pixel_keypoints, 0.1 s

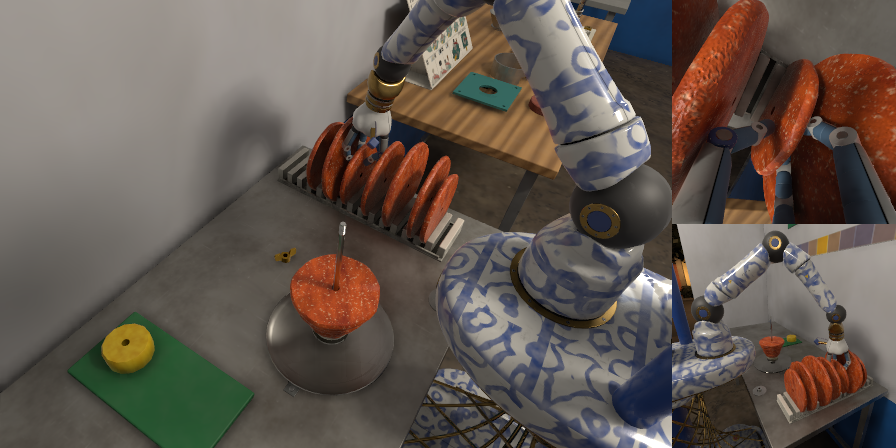R 58 -165 1051, -21 62 76, -81 -54 21, 25, tips 0 -20 147, 18 10 147, -18 10 147. Base. Camera 767, 7 -70 -71

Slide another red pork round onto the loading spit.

R537337500529403501516392499t500506500i495498500m505498500
